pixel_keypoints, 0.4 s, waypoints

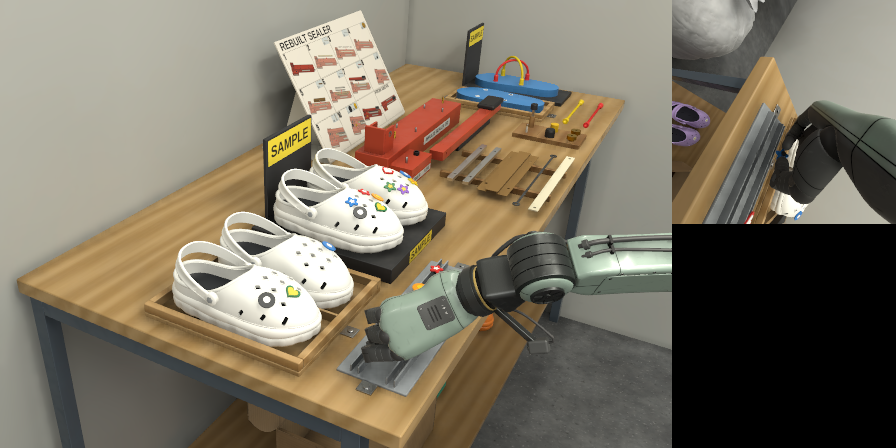R 74 159 1032, -34 18 92, -84 37 -38, 6, tips 23 36 129, 25 71 131, 8 53 80, -13 50 72. Base. Camera 644, 2 -88 -47

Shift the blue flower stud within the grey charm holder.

R589682498556653498543661501t500503499i501497498m500500501r500499501 B500500500
